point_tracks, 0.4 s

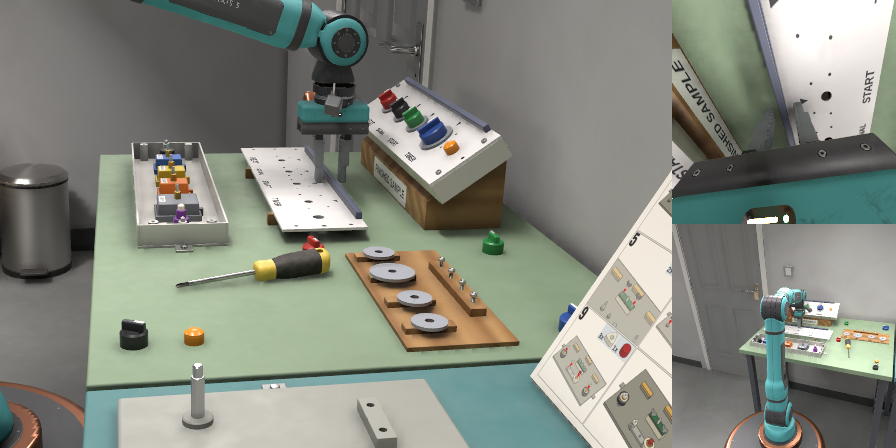R -9 -82 1582, -5 95 31, -98 2 -22, 28. Base. Camera 448, 4 -95 -31
0: (332.6, 102.3, 1.545)
1: (343.3, 173.5, 1.588)
2: (315.2, 173.9, 1.577)
base: (0.000, 0.000, 0.000)

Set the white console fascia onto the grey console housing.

0: (331.9, 101.9, 1.545)
1: (335.0, 173.2, 1.584)
2: (323.3, 173.5, 1.580)
